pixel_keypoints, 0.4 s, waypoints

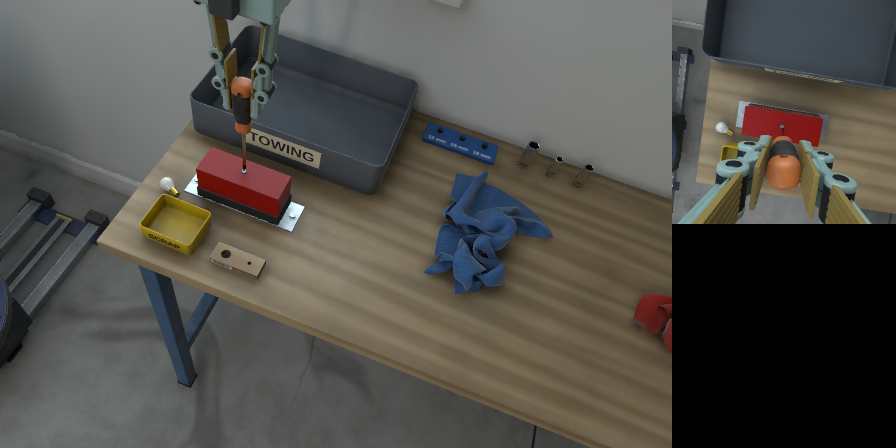R -137 -192 808, -12 57 81, 94 33 -9, 32. Camera 825, 12 -57 -81

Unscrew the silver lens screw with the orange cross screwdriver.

R408212510395308507422319510
